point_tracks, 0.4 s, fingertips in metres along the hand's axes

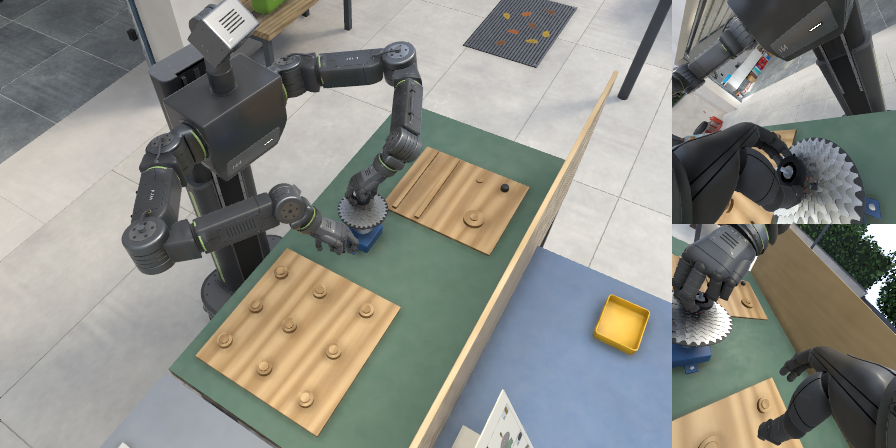R -2 56 1299, 4 62 78, 100 0 -5, 60, tips 12 3 105, 20 76 105, 5 76 105, -8 34 55, -18 33 50. L 71 -71 1443, 3 63 78, 98 -18 11, 34, tips 13 -16 104, 20 -62 105, 5 -62 105, -8 -35 47, -18 -35 43. Base. Camera 1259, -4 -62 -78
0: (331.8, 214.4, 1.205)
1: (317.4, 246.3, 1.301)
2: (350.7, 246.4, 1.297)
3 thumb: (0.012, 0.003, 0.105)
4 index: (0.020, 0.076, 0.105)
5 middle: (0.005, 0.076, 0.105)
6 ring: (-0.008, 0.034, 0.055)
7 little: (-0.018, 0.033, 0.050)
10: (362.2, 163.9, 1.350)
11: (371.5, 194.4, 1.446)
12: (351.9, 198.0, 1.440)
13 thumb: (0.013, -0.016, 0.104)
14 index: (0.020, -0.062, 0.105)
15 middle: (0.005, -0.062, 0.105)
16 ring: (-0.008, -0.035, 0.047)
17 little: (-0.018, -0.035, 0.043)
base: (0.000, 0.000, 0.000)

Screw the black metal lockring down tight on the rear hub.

0: (331.6, 214.3, 1.205)
1: (317.3, 246.2, 1.301)
2: (350.5, 246.3, 1.297)
3 thumb: (0.013, 0.004, 0.105)
7 little: (-0.018, 0.033, 0.049)
10: (362.0, 163.7, 1.349)
11: (372.4, 194.0, 1.446)
12: (350.5, 197.9, 1.439)
13 thumb: (0.012, -0.012, 0.105)
14 index: (0.020, -0.065, 0.105)
15 middle: (0.005, -0.065, 0.105)
